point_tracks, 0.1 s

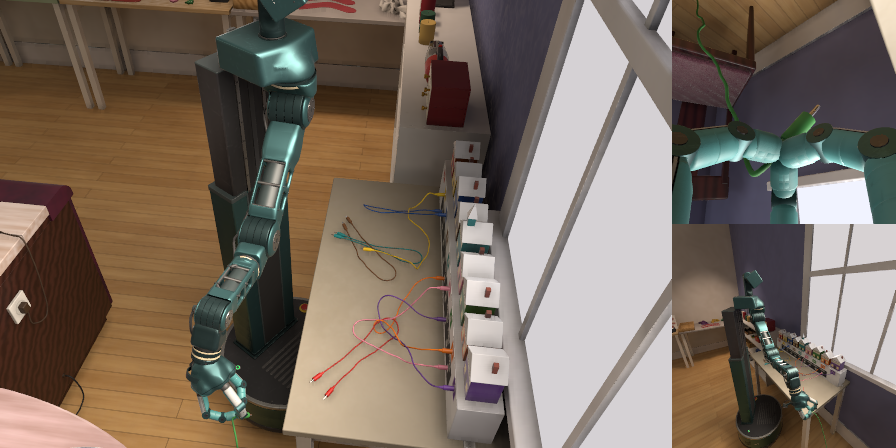R -209 416 1169, 46 85 26, 88 -48 2, 1, tips 0 -10 137, 5 3 135, -9 5 137. Base. Camera 1309, 2 -74 -67
0: (209.9, 371.8, 1.138)
1: (234.2, 417.4, 1.168)
2: (242.6, 412.8, 1.169)
3: (0.000, -0.010, 0.137)
4: (0.005, 0.003, 0.135)
5: (-0.009, 0.005, 0.137)
base: (0.000, 0.000, 0.000)

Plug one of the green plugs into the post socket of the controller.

0: (206.2, 367.6, 1.129)
1: (233.2, 417.6, 1.136)
2: (240.7, 413.5, 1.131)
3: (0.000, -0.002, 0.131)
4: (-0.003, -0.001, 0.129)
5: (0.001, -0.001, 0.129)
